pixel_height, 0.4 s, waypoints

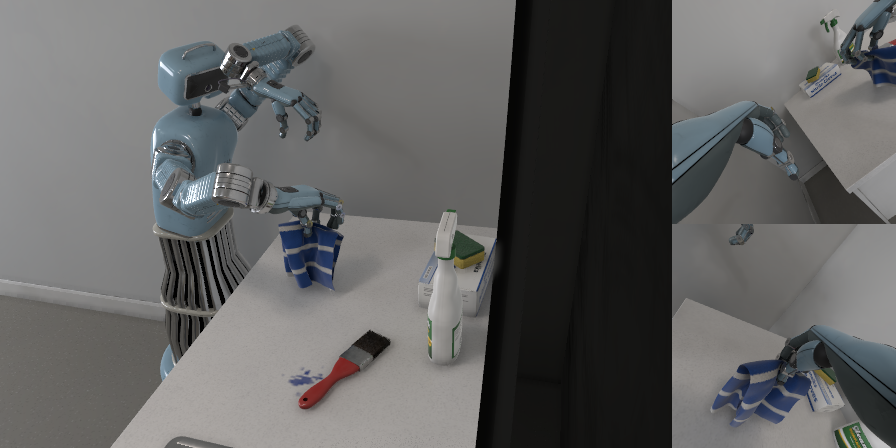R -105 617 1087, 5 100 4, 77 -6 64, 16, tips 15 80 123, 25 93 128, 7 134 127, -11 134 122, -28 137 106. L -153 535 1463, 0 100 0, -92 0 40, 59, tips 16 -51 128, 25 -127 127, 7 -127 127, -11 -128 123, -27 -131 106. Camera 758, -4 49 87, 100 8 0

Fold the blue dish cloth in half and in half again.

R316228121493501501485t502506498i498492496m500500500r500500500l500500500 L294133223500500500501t500501500i500500500m500500500r500500500l500500500
